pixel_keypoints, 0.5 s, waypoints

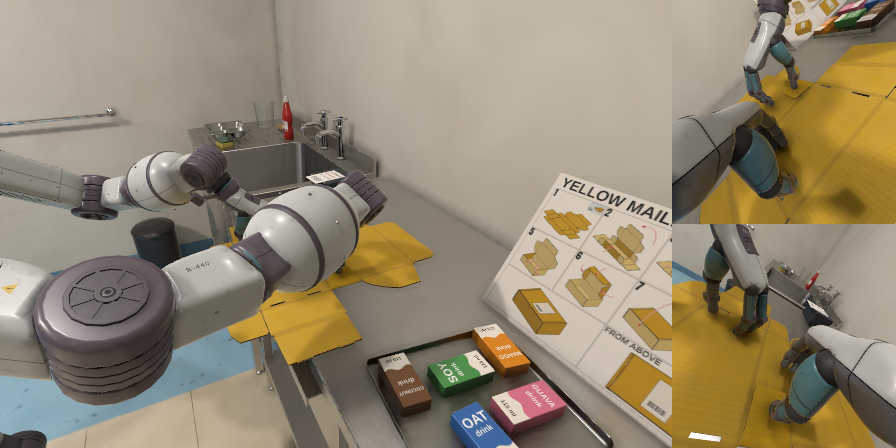R -3 77 913, 0 83 56, -21 -55 81, 61, tips 22 17 153, 30 99 155, 6 99 154. L -184 70 957, 2 89 46, -100 5 -6, 53, tips 22 -22 153, 30 -94 154, 6 -96 154. Base. Camera 523, -2 -89 -46

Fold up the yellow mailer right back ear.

R499486502502565500494532506t500501500i500500500m500500500 L423476500413540500445538500t499502500i500499501m500500500 B500500500
